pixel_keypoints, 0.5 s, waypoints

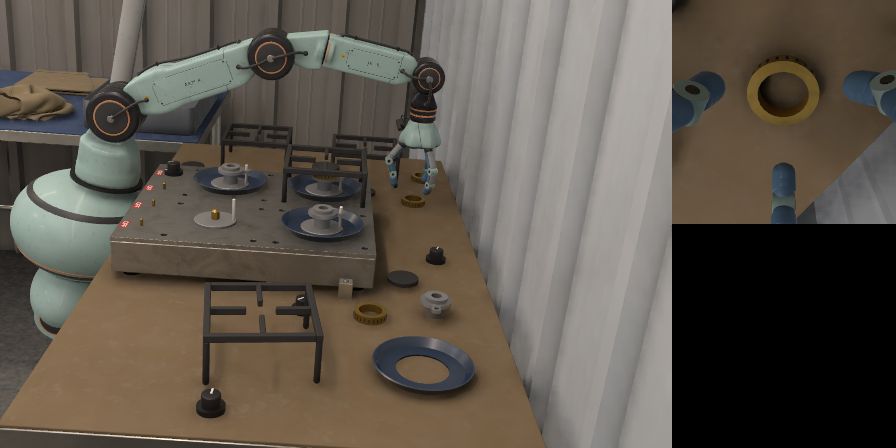R 186 -99 1901, -7 93 37, 100 9 -2, 81, tips 0 -49 146, 42 24 146, -42 24 147. Base. Camera 659, 7 -93 -37

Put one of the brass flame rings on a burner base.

R582370502558441502596447502t500505500i495498500m504498500 B500500500
